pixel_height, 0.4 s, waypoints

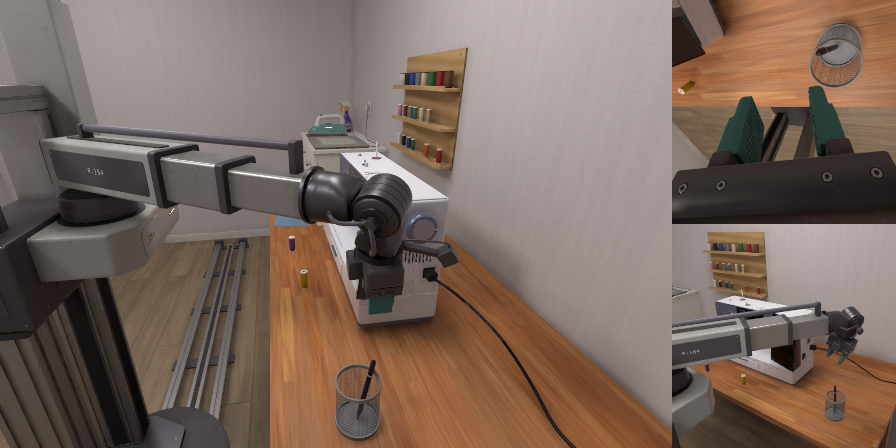R 67 326 491, 3 95 31, 11 30 -95, 43. Base. Camera 585, 0 38 93, 100 0 0

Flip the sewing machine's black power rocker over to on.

R407252280532503506457 B500500500
